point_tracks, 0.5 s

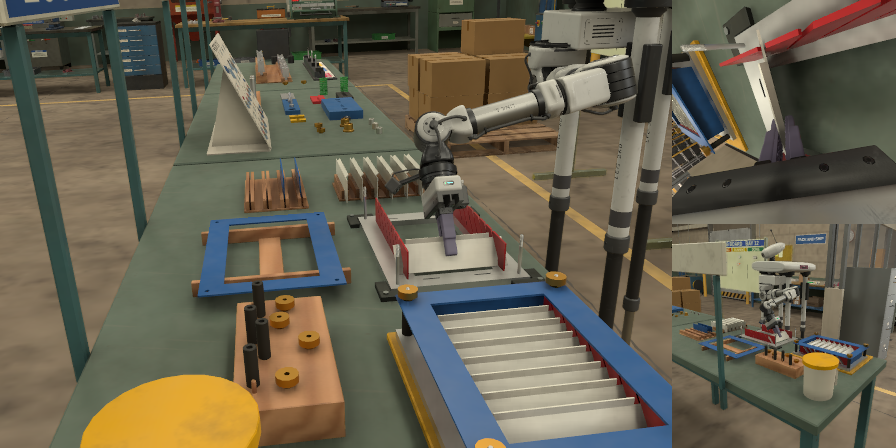R 201 46 1117, 10 96 -25, -8 26 96, 6. Base. Camera 488, -3 -93 -36
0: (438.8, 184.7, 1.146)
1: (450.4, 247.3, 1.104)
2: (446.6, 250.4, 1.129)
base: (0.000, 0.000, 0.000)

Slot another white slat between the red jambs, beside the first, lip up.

0: (438.5, 181.8, 1.148)
1: (451.2, 243.2, 1.098)
2: (445.3, 248.3, 1.138)
